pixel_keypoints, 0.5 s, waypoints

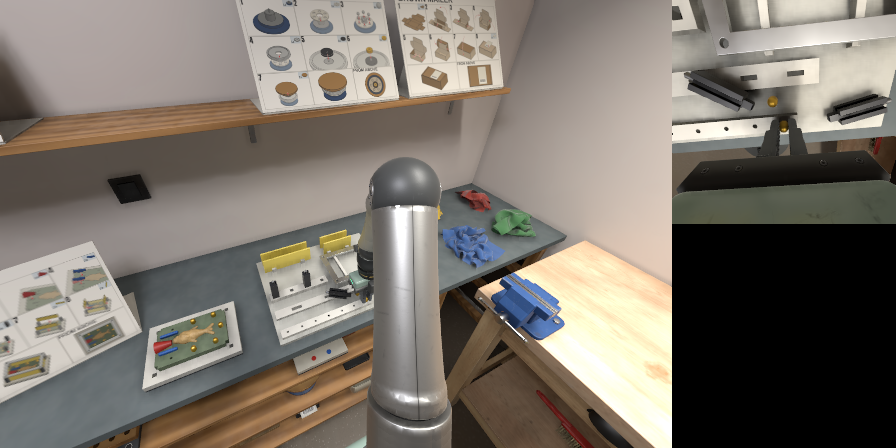R 98 239 857, 0 80 60, 91 -25 33, 12. Base. Camera 1604, 0 -80 -60

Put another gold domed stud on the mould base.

R516563448512606454517603450 B500500500
